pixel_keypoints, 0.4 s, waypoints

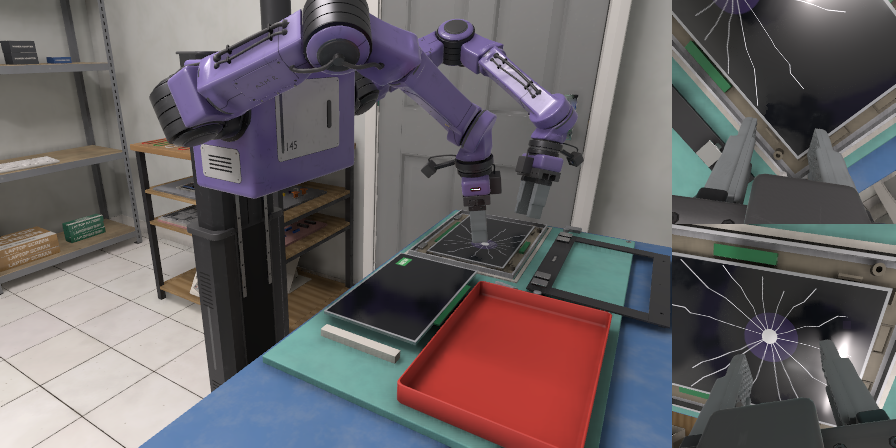R 289 7 949, 20 87 44, -24 48 -84, 60. L 426 -30 1042, -19 97 17, -9 -19 98, 46. Base. Camera 400, -1 -94 -35

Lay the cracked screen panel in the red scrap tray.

R635427465640500465628528470 L688397512675473516678479519 B500500500
